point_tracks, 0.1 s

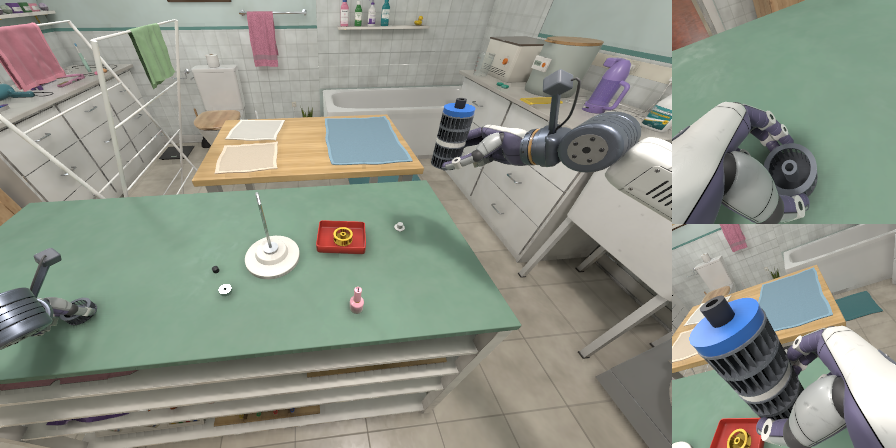R 236 -139 539, -79 29 53, 24 -65 72, 49, tips 17 13 125, 23 76 125, 6 76 125, -10 43 56, -22 42 51. L -590 196 580, 3 37 93, 100 5 -6, 49, tips 15 -14 124, 24 -77 125, 6 -78 125, -9 -40 59, -21 -40 54. Base. Camera 1387, 0 -74 -68
0: (514.3, 128.9, 0.474)
1: (448.6, 164.6, 0.514)
2: (446.4, 149.2, 0.563)
3: (0.017, 0.013, 0.125)
4: (0.023, 0.076, 0.125)
5: (0.006, 0.076, 0.125)
6: (-0.010, 0.043, 0.056)
7: (-0.022, 0.042, 0.051)
10: (9.6, 305.9, 0.469)
11: (88.2, 310.6, 0.579)
12: (59.6, 308.4, 0.582)
13: (0.015, -0.014, 0.124)
14: (0.024, -0.077, 0.125)
15: (0.006, -0.078, 0.125)
16: (-0.009, -0.040, 0.059)
17: (-0.021, -0.040, 0.054)
base: (0.000, 0.000, 0.000)

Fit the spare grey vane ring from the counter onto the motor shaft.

0: (514.4, 128.7, 0.474)
1: (448.4, 162.7, 0.519)
2: (446.7, 150.6, 0.558)
3: (0.017, 0.037, 0.121)
4: (0.022, 0.065, 0.124)
5: (0.006, 0.065, 0.121)
6: (-0.011, 0.043, 0.056)
7: (-0.021, 0.041, 0.051)
10: (7.7, 304.7, 0.466)
11: (83.9, 309.5, 0.576)
12: (61.4, 307.7, 0.579)
13: (0.016, -0.029, 0.122)
14: (0.023, -0.069, 0.124)
15: (0.006, -0.070, 0.123)
16: (-0.009, -0.040, 0.058)
17: (-0.021, -0.040, 0.053)
